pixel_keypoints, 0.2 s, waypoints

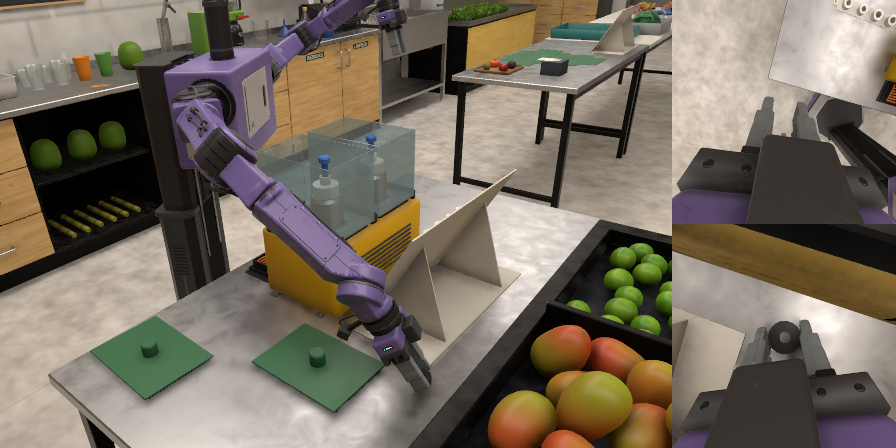R 153 273 985, 53 80 30, -19 45 -87, 37. L 201 -554 1729, 29 92 28, -55 40 -73, 26. Base. Camera 718, -4 -89 -45

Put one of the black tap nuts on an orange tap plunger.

R550607473583678458583689490 L552182500558242500565238500 B500500500
